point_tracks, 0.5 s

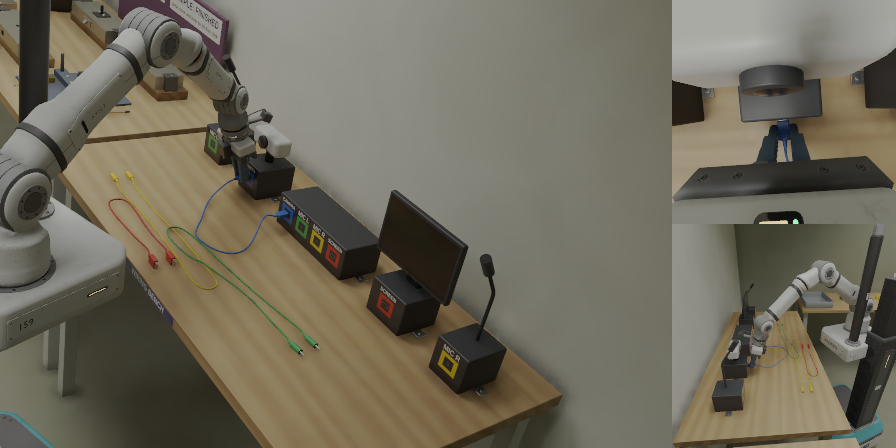R -239 -124 2084, 4 77 64, 58 51 -64, 16. Base. Camera 1027, 20 -85 -49
0: (234.7, 134.5, 2.007)
1: (236.8, 170.8, 2.096)
2: (243.9, 177.4, 2.073)
base: (0.000, 0.000, 0.000)

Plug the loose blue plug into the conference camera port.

0: (236.6, 134.2, 2.010)
1: (240.0, 170.8, 2.098)
2: (245.6, 176.1, 2.080)
